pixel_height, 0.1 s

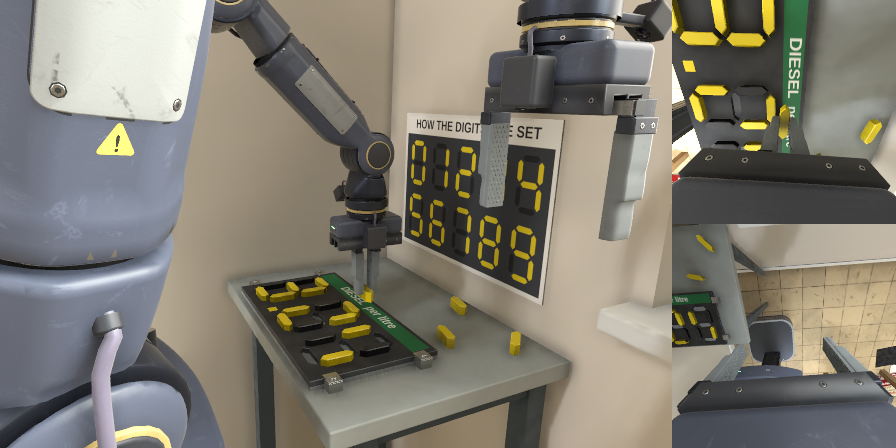R 170 82 382, 0 100 0, 44 0 -90, 110. L 51 304 767, 1 100 0, 93 -1 35, 13. Base. Camera 360, 0 25 97, 100 0 0

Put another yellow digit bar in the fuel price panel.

R545205277500500500500 L332291050499494501487 B500500500
